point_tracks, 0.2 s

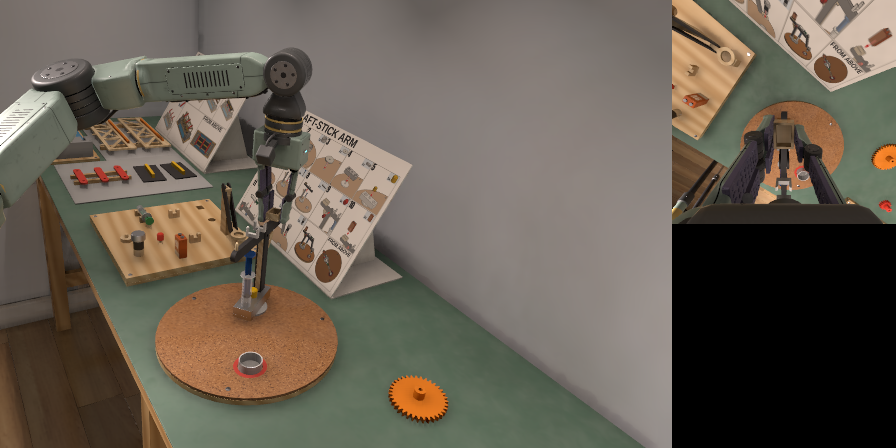R -108 -24 936, -13 89 44, 95 24 -19, 23. Base. Camera 560, 13 -89 -44
0: (280.5, 145.9, 0.884)
1: (263.4, 206.9, 0.941)
2: (285.9, 212.5, 0.932)
base: (0.000, 0.000, 0.000)

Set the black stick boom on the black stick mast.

0: (280.2, 147.0, 0.885)
1: (265.4, 208.5, 0.940)
2: (283.3, 212.9, 0.934)
